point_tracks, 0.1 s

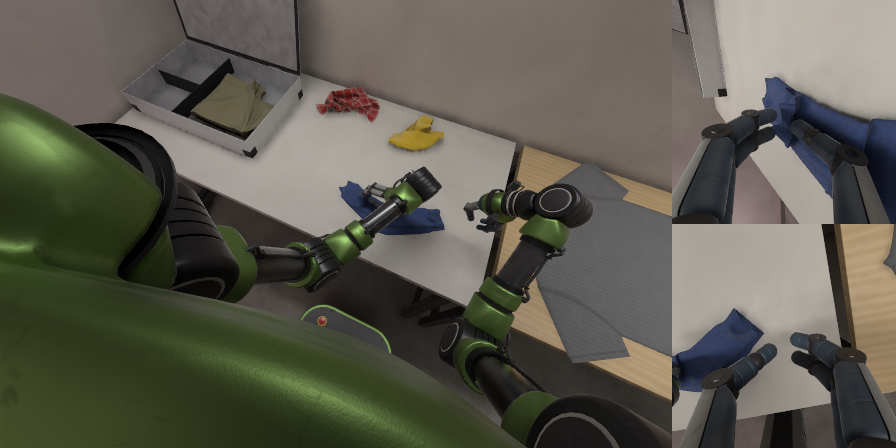R 408 -10 728, 8 28 96, 81 54 -23, 14, tips 0 -16 146, 12 15 146, -12 15 146. L 114 -91 867, -65 -17 74, 48 66 57, 16, tips 0 17 145, 12 -16 147, -12 -16 146. Base. Head 26 64. Camera 782, 0 -43 -90
0: (498.9, 205.1, 0.613)
1: (470.9, 216.4, 0.732)
2: (482.0, 222.8, 0.724)
3: (0.000, -0.016, 0.146)
4: (0.012, 0.015, 0.146)
5: (-0.012, 0.015, 0.146)
10: (397.4, 199.9, 0.778)
11: (370.4, 200.1, 0.877)
12: (366.2, 192.6, 0.857)
13: (0.000, 0.017, 0.145)
14: (0.012, -0.016, 0.147)
15: (-0.012, -0.016, 0.146)
base: (0.000, 0.000, 0.000)
head: (0.454, 1.124)

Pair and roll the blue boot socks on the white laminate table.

0: (498.9, 205.1, 0.613)
1: (470.9, 216.4, 0.732)
2: (482.1, 222.8, 0.724)
10: (397.8, 192.6, 0.753)
11: (372.7, 197.1, 0.859)
12: (367.3, 189.4, 0.842)
14: (0.012, -0.016, 0.146)
15: (-0.012, -0.017, 0.146)
